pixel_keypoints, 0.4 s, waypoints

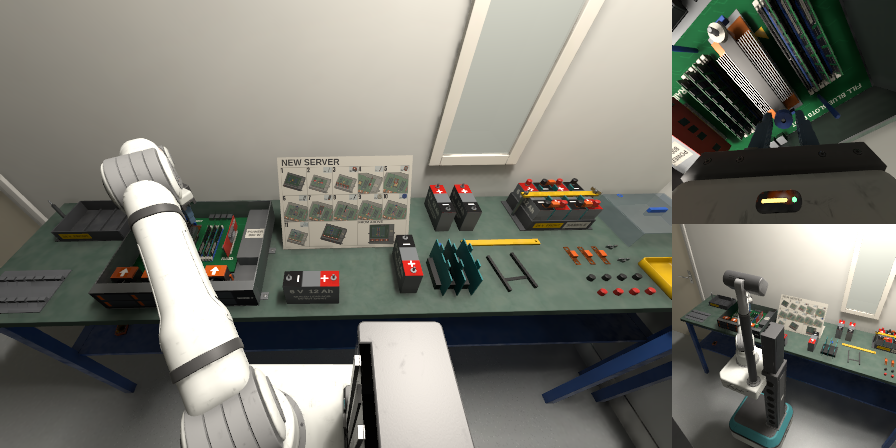R -501 -22 941, 0 70 71, -87 -35 34, 32. Base. Head -90 46. Camera 737, 0 -70 -72

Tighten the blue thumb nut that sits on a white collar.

R337447499358487513345491485 B500500500
